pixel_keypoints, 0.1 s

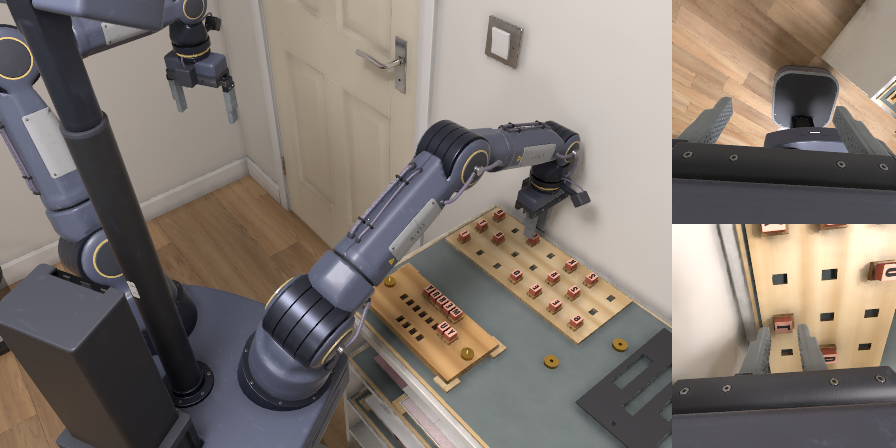R 428 8 1305, 6 73 69, -81 43 -39, 29. L -258 -227 1214, 5 73 68, 91 25 -33, 110. Base. Camera 984, -5 -73 -68

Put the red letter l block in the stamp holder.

R706447507703504507689519507 L358247500 B500500500
